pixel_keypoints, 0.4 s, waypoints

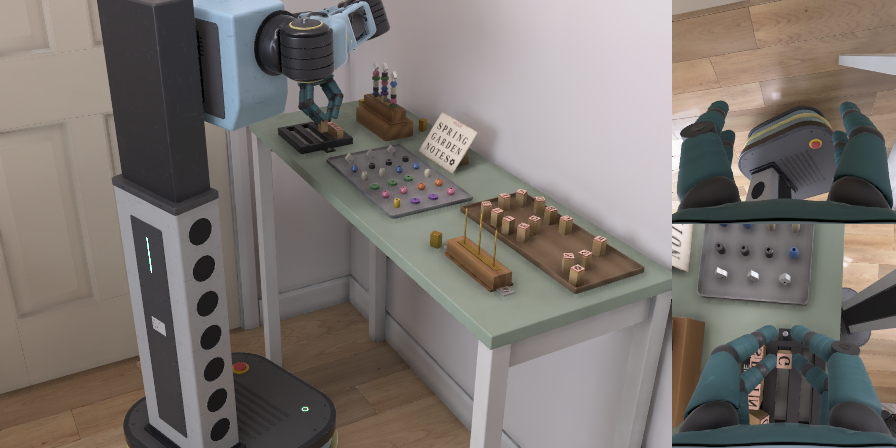R -26 -260 2027, 26 96 3, -86 25 -44, 13, tips 19 -15 131, 19 15 131, -19 15 131, -19 -15 131. L -437 105 2288, 1 88 47, 95 -15 26, 112, tips 19 66 131, 19 -66 131, -19 -66 131, -19 66 131. Base. Camera 1626, -1 -88 -47

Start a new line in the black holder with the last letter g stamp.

R475271502492342502483345504i500500500m500492497r500508497 L334498500 B500500500
